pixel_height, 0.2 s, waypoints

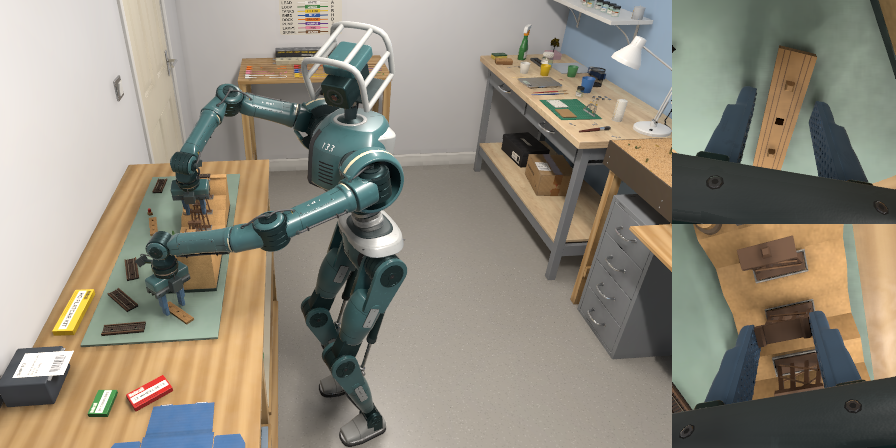R -451 899 1486, -3 95 31, 100 0 8, 39. L -458 1017 1157, 0 100 0, 63 0 78, 42. Base. Camera 1047, 0 54 84, 100 0 0

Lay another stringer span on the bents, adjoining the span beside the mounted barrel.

R195210144500500500494 L173306024500500500500 B500500500
